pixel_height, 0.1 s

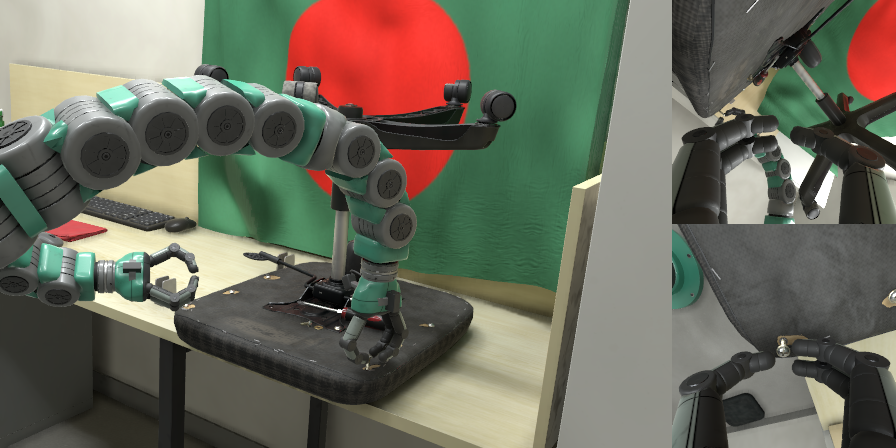R 94 510 1105, 0 100 0, 76 0 65, 15, tips 0 -17 129, 12 16 131, -12 15 130. L -223 439 1271, 98 -1 22, -16 -70 70, 11, tips 0 15 130, 12 -13 131, -12 -14 131. Camera 591, 2 25 97, 100 -7 0

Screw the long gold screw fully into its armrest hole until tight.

R371359083500440500501t500500500i500500499m500500500 L198275152500500500499t500500500i500500500m500500500
